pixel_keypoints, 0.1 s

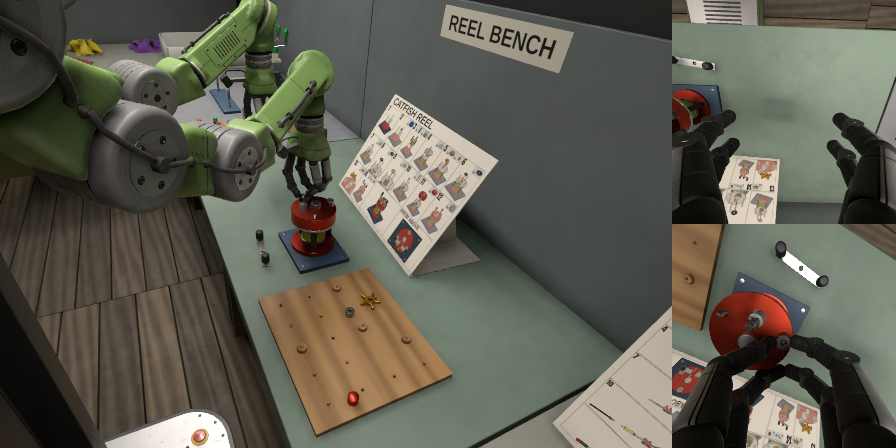R -64 -74 895, -6 82 57, -78 -39 48, 12, tips 18 -14 146, 18 14 146, -18 6 144, -18 -5 144. L -184 -238 992, -5 82 57, -43 -54 73, 108, tips 18 62 147, 18 -62 146, -18 -62 147, -18 62 147. Base. Camera 588, 6 -82 -57

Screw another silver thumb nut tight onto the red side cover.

R474377497475454499471448496t500506498i500491497m500495498r500505498 L423283500t501500500i500500501m500500500r500501500 B500500500
